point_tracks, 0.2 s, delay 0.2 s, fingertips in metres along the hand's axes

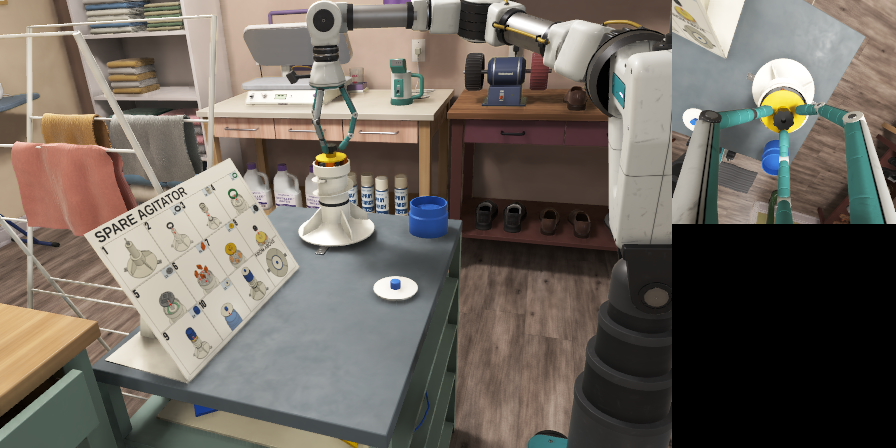R -14 -191 1288, 4 91 41, 44 -39 81, 38, tips 0 -25 199, 22 13 199, -22 13 200. Base. Camera 586, -7 -91 -41
0: (327.1, 95.8, 1.239)
1: (324.1, 148.4, 1.265)
2: (334.7, 142.0, 1.312)
3 thumb: (0.000, -0.025, 0.199)
4 index: (0.022, 0.013, 0.199)
5 middle: (-0.022, 0.013, 0.200)
base: (0.000, 0.000, 0.000)

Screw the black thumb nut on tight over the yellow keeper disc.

0: (326.9, 96.1, 1.239)
1: (335.4, 148.0, 1.265)
2: (323.4, 142.8, 1.311)
4 index: (0.023, 0.013, 0.199)
5 middle: (-0.023, 0.013, 0.199)
